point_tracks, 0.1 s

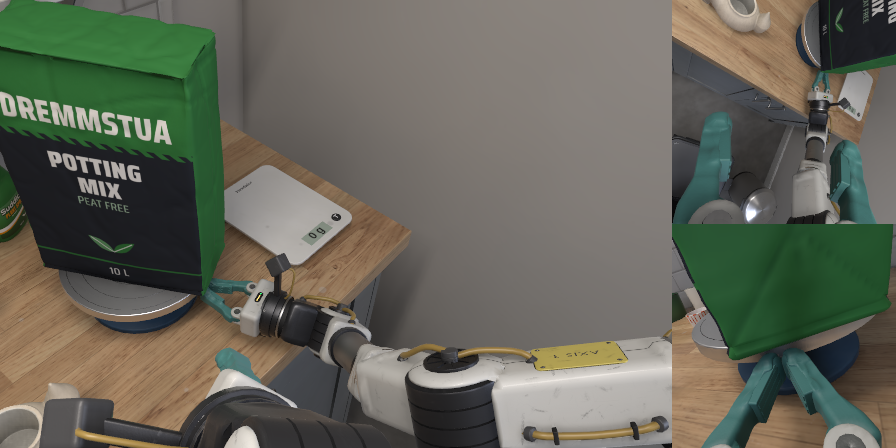R -184 98 879, -94 -30 18, 33 -64 70, 0. L -91 135 404, -41 13 90, 45 -83 33, 72. Camera 760, 10 -71 -70
0: (285.1, 316.3, 0.858)
1: (206.8, 294.6, 0.872)
2: (213.3, 284.9, 0.886)
10: (251.0, 463.0, 0.295)
11: (235.2, 360.3, 0.419)
12: (163.9, 488.0, 0.389)

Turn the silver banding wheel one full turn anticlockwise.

0: (292.5, 297.4, 0.883)
1: (216.4, 276.6, 0.898)
2: (222.6, 267.5, 0.911)
10: (251.0, 463.0, 0.295)
11: (235.1, 360.4, 0.419)
12: (163.7, 488.0, 0.389)
